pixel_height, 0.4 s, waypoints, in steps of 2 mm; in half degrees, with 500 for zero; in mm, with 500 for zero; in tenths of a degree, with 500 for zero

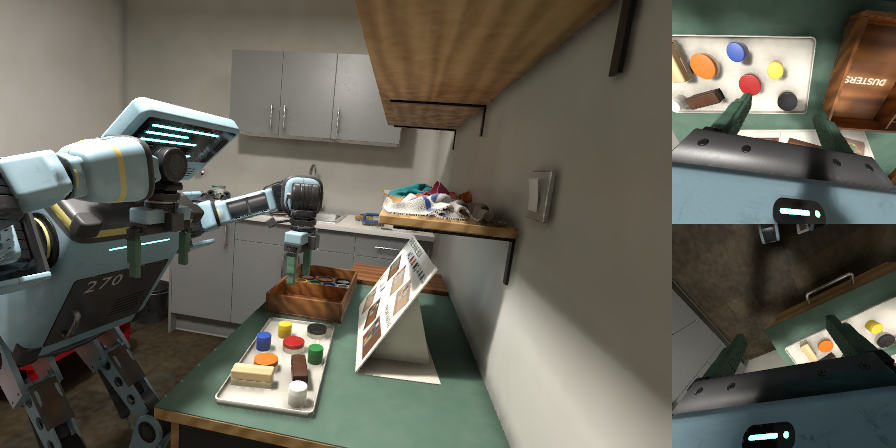R -346 230 741, 0 100 0, 39 0 92, 110. L -73 288 939, 0 100 0, 31 0 95, 85. Base. Camera 1259, 1 15 99, 100 -9 0

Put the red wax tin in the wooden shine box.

L295318442501484500487
